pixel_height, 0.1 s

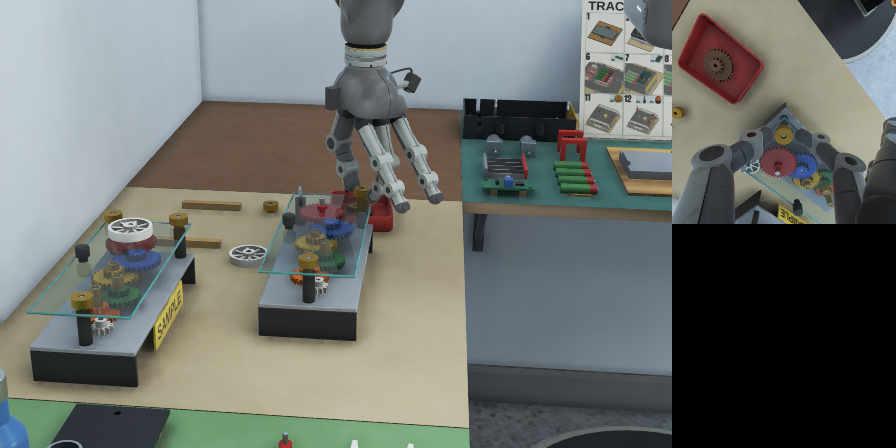R 43 487 1372, 0 100 0, 59 0 -81, 29, tips 0 -27 176, 30 124 157, 0 25 178, -30 124 157. Base. Camera 603, 0 37 93, 100 -1 0

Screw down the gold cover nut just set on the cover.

R362182116500501500499t500502500i500500500m500498500r500500501 B500500500
